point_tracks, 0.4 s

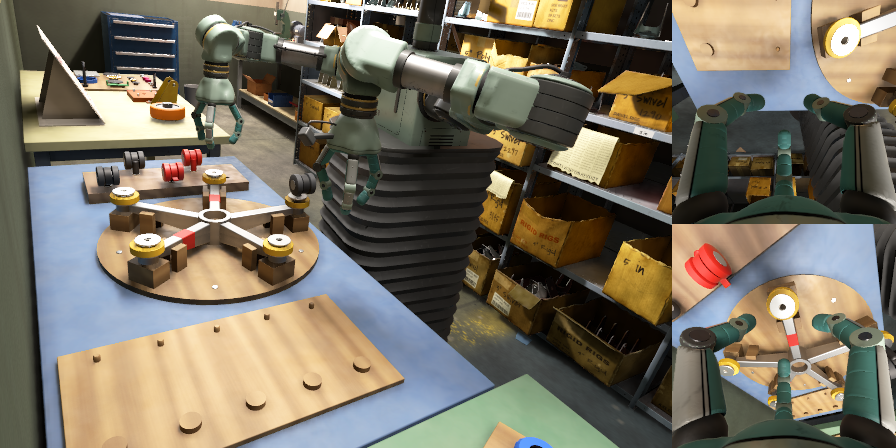R -302 -213 1159, -12 91 39, 86 29 -41, 71, tips 0 -44 147, 38 22 146, -38 22 147. L 17 -44 818, -12 90 42, -86 -31 40, 52, tips 0 34 147, 29 -17 147, -30 -17 147. Base. Camera 523, 12 -90 -42
0: (214.9, 88.4, 1.112)
1: (200.5, 133.9, 1.178)
2: (228.1, 141.8, 1.140)
3: (0.000, -0.044, 0.147)
4: (0.038, 0.022, 0.146)
5: (-0.038, 0.022, 0.147)
10: (354.0, 131.0, 0.767)
11: (326.9, 192.2, 0.832)
12: (362.5, 203.8, 0.803)
13: (0.000, 0.034, 0.147)
14: (0.029, -0.017, 0.147)
15: (-0.030, -0.017, 0.147)
base: (0.000, 0.000, 0.000)

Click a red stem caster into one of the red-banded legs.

0: (177.6, 94.3, 1.159)
1: (166.1, 137.0, 1.229)
2: (191.4, 145.3, 1.192)
3: (0.000, -0.043, 0.146)
10: (354.1, 131.1, 0.767)
11: (327.1, 192.3, 0.832)
12: (362.6, 203.9, 0.803)
13: (0.000, 0.033, 0.147)
